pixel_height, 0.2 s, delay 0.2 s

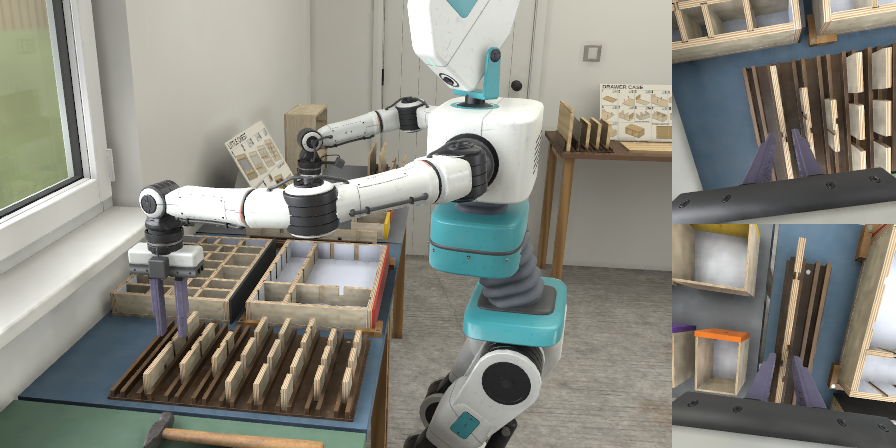R -72 624 1830, 0 100 0, -16 0 -99, 30. L -313 598 1158, 0 100 0, 99 0 -16, 30. Base. Camera 666, 0 32 95, 100 0 0

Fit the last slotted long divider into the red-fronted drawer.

R310230034500500500500 B500500500
